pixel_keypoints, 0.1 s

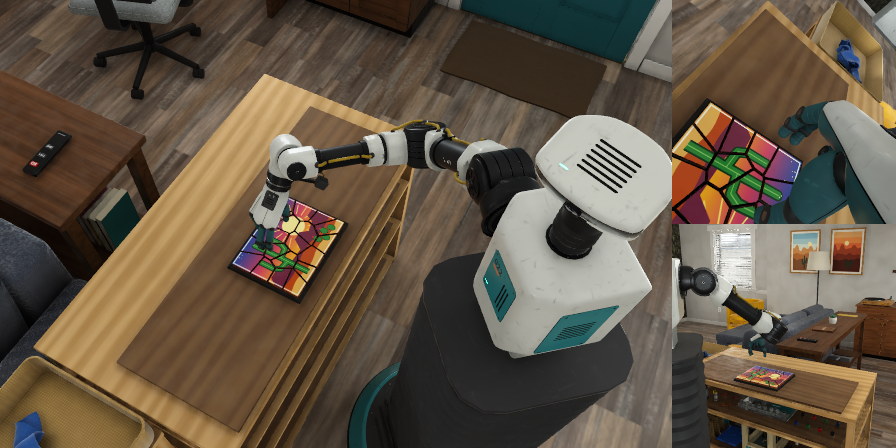R -148 19 1502, 0 49 87, -48 77 -43, 74, tips 15 2 125, 24 91 126, 6 92 125, -10 40 64, -22 39 58. Base. Camera 1428, 2 -54 -84

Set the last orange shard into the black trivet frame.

R449451505462471505440515500t500500500i500499500m500499500r500500502l501500501 B500500500
